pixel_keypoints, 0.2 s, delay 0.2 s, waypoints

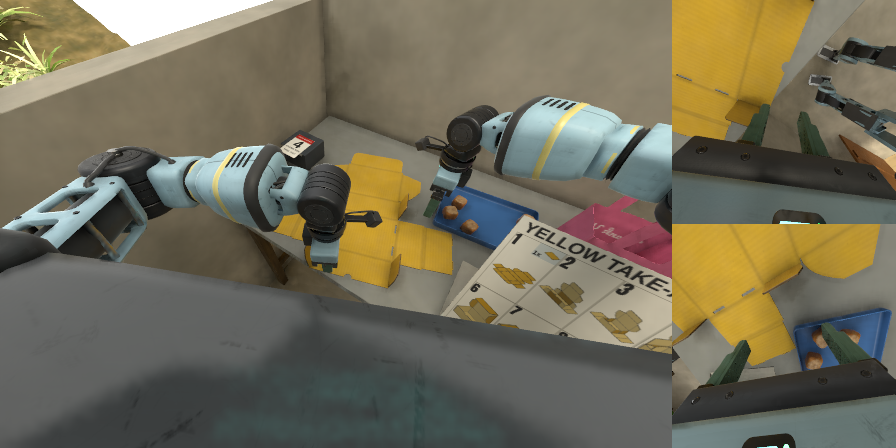R 268 -68 610, 0 57 82, 49 -71 49, 100. L -16 76 504, 0 57 82, -8 82 -56, 40. Base. Camera 588, 0 -56 -83

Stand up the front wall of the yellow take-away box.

R614409502589484501601440501 L490505503491567502493531502 B511495605
